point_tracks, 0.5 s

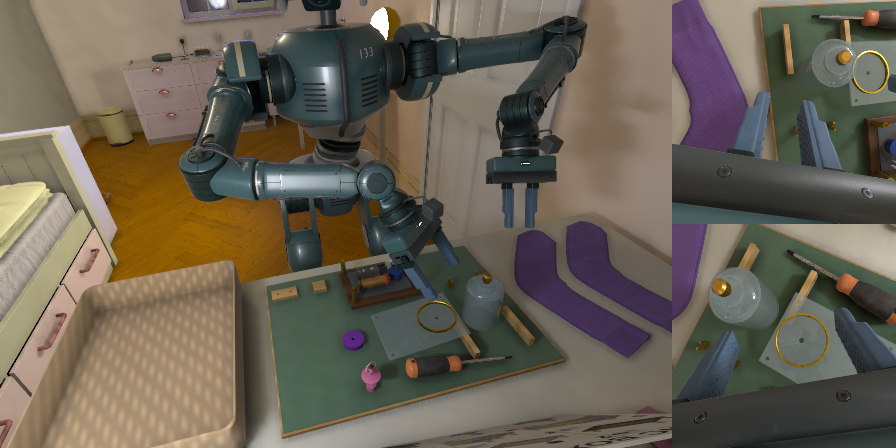R 188 92 668, 58 80 18, -58 55 -60, 85. L 347 -4 707, 2 100 6, -99 1 10, 26. Base. Camera 590, -7 -84 -55
0: (403.8, 220.6, 0.647)
1: (451.7, 256.3, 0.700)
2: (427.4, 293.8, 0.637)
10: (519.1, 156.7, 0.700)
11: (505.5, 220.8, 0.709)
12: (531.1, 220.5, 0.705)
base: (0.000, 0.000, 0.000)

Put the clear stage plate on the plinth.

0: (402.6, 247.3, 0.677)
1: (448.4, 279.7, 0.730)
2: (424.4, 317.7, 0.668)
10: (518.9, 156.7, 0.700)
11: (505.3, 220.8, 0.709)
12: (530.9, 220.5, 0.705)
